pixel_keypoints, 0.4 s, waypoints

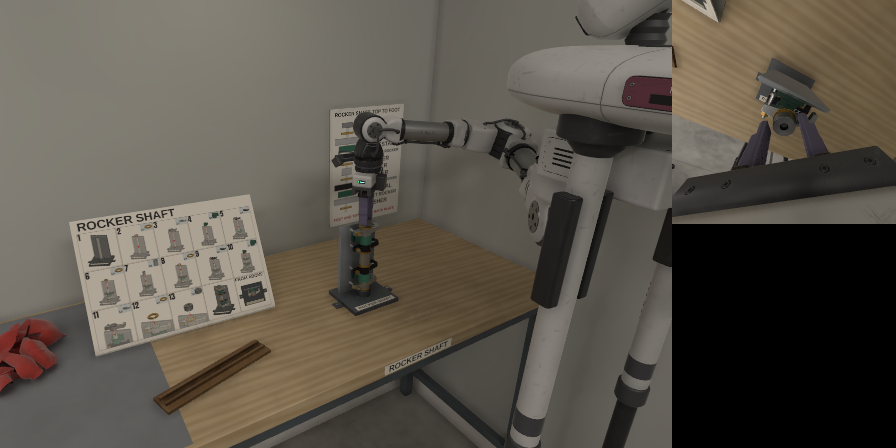R 75 -18 1159, -2 93 37, 31 -35 88, 39. Base. Camera 654, 1 -93 -38

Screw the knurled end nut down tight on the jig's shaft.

R531419500537493504522483496 B500500500
